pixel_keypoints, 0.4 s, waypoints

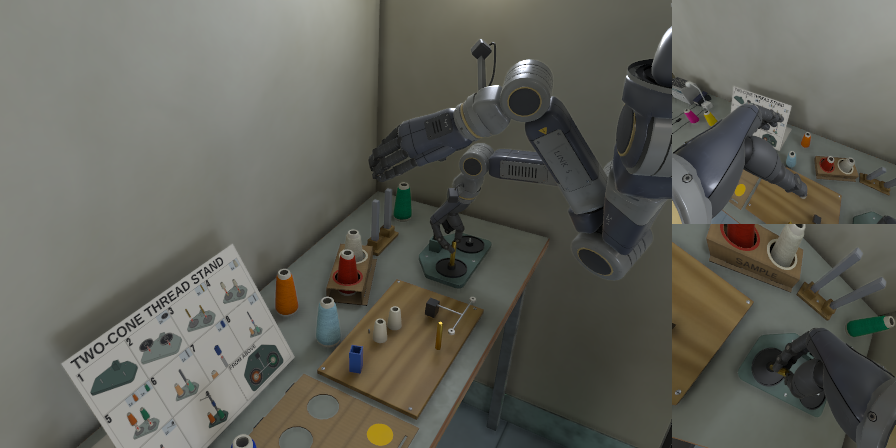R 291 57 1408, 33 90 30, -77 7 64, 0, tips 2 46 119, 24 49 123, 6 60 126, -10 43 56, -22 42 51. L 123 -112 960, -13 37 92, 98 -8 17, 96, tips 15 12 123, 21 -106 124, 4 -106 125, -13 -107 122, -28 -104 102. Base. Camera 865, -2 -85 -53

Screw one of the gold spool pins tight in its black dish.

R615460512616534498614531503t514509497i498497499m499485494r500500500l500500500 L591343500 B500500500
